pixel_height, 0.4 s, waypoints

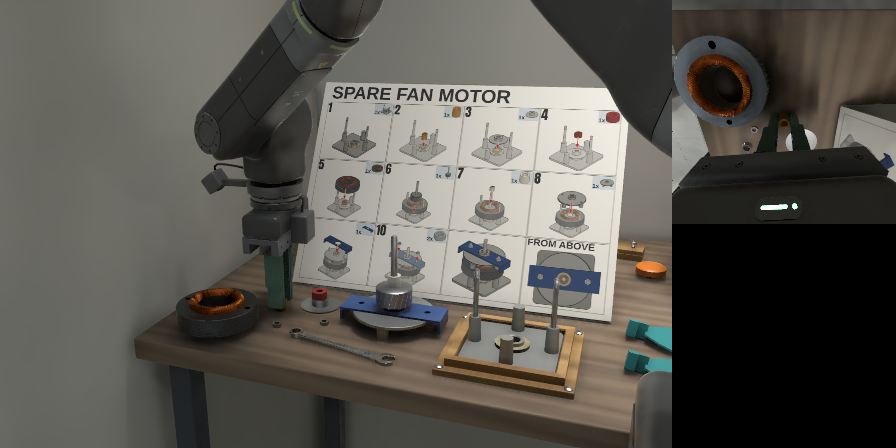R -79 361 845, 0 100 0, 30 0 95, 17. Base. Camera 383, -1 30 95, 100 2 0

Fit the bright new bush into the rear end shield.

R279284034500498500483
